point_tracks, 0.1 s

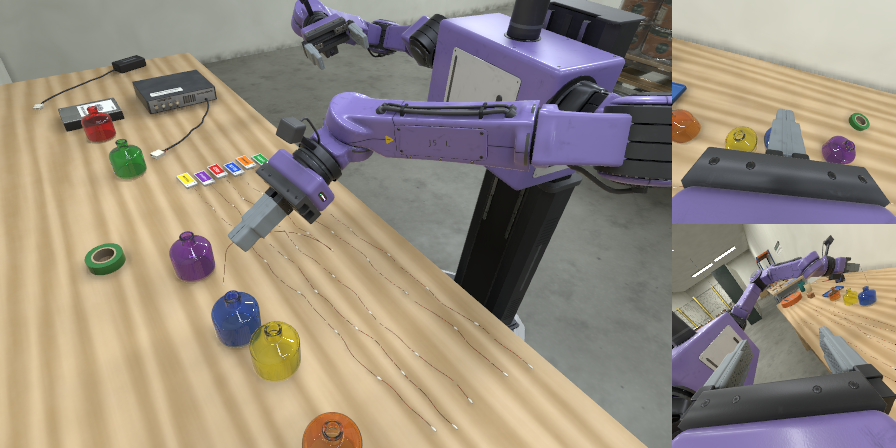R 12 -368 902, 38 65 -65, -89 45 -7, 94. L -121 18 551, -69 71 -11, -62 -51 59, 0. Camera 1403, 2 -76 -64
0: (320.5, 29.9, 0.981)
1: (364.5, 38.8, 0.906)
2: (316.8, 61.2, 0.898)
10: (306.4, 172.0, 0.564)
11: (238.1, 232.6, 0.557)
12: (245.7, 240.8, 0.545)

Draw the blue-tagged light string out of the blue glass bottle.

0: (320.4, 29.9, 0.980)
1: (364.4, 38.8, 0.906)
2: (316.7, 61.2, 0.898)
10: (306.2, 169.5, 0.563)
11: (237.8, 230.4, 0.555)
12: (245.6, 238.6, 0.543)
